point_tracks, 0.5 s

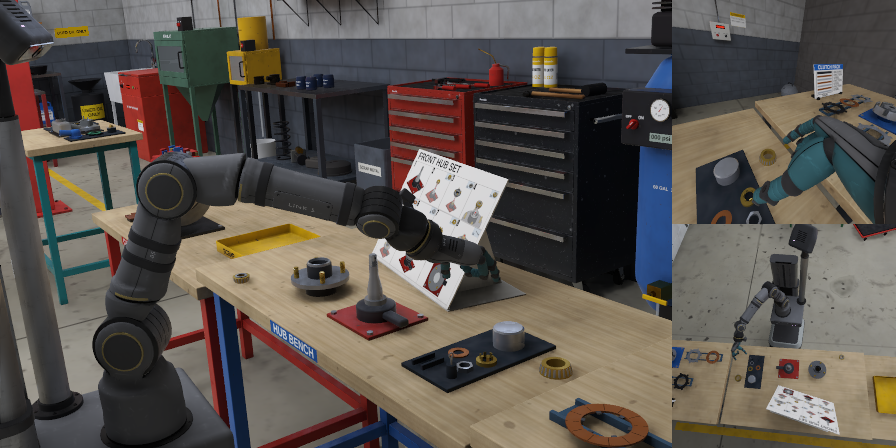R 220 84 1240, 29 57 77, 92 5 -39, 47, tips 13 -2 105, 13 80 106, 5 37 62. Base. Camera 639, -7 -96 -28
0: (457.5, 233.3, 1.148)
1: (449.7, 272.8, 1.253)
2: (490.6, 275.8, 1.227)
3: (0.013, -0.002, 0.105)
4: (0.013, 0.080, 0.106)
5: (0.005, 0.037, 0.062)
base: (0.000, 0.000, 0.000)

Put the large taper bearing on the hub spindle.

0: (519.8, 290.0, 1.159)
1: (522.4, 326.1, 1.255)
2: (534.8, 327.2, 1.247)
3: (0.015, 0.036, 0.101)
4: (0.016, 0.041, 0.101)
5: (0.006, 0.037, 0.059)
